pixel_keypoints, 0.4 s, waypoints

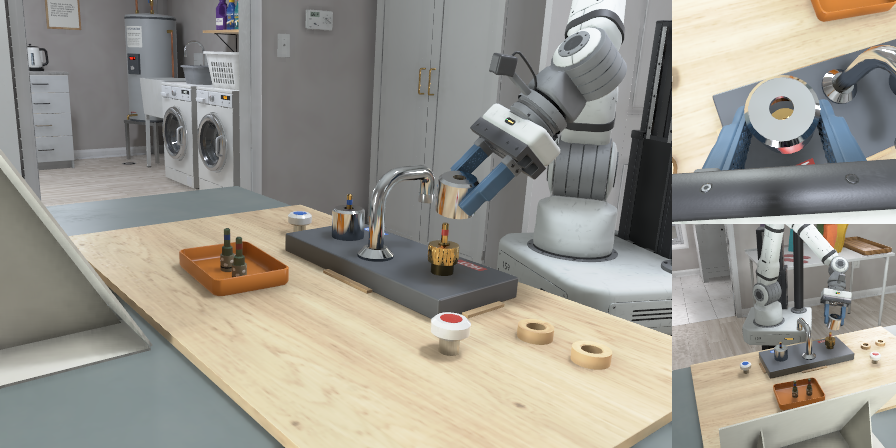R 157 -38 812, -69 71 12, -31 -44 84, 50. Camera 1117, 3 -97 -26

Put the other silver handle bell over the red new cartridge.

R675368528618474519601458516
